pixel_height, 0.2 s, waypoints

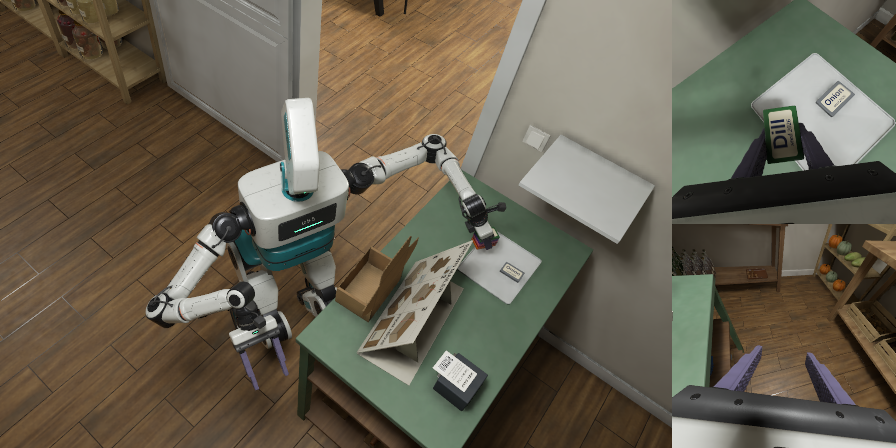R -81 1530 590, 34 71 -62, -88 0 -47, 80. L 653 1602 1154, 42 90 13, 29 0 -96, 50. Base. Camera 1666, 6 80 60, 100 -7 0

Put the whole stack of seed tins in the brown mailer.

R269377136 L484239065500500500489 B492500509
